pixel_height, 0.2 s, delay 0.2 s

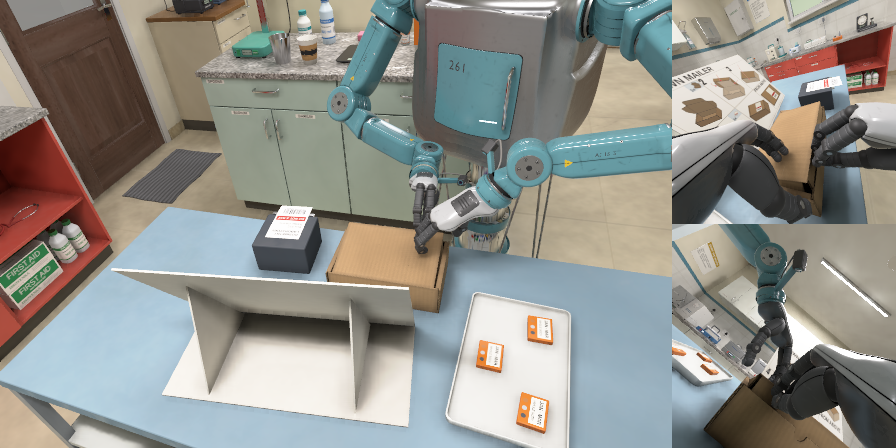R 117 593 708, -18 59 -79, -18 -81 -57, 0, tips 14 43 123, 22 52 125, 4 50 125. L 139 578 657, -14 94 31, 93 1 38, 65, tips 15 -6 125, 22 -86 126, 5 -85 125. Base. Camera 676, -7 62 78, 99 11 0

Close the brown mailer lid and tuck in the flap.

R407213110496504503531t501479501i500520501m501521501 L439242082501500499499i500500500m499503501 B500500500
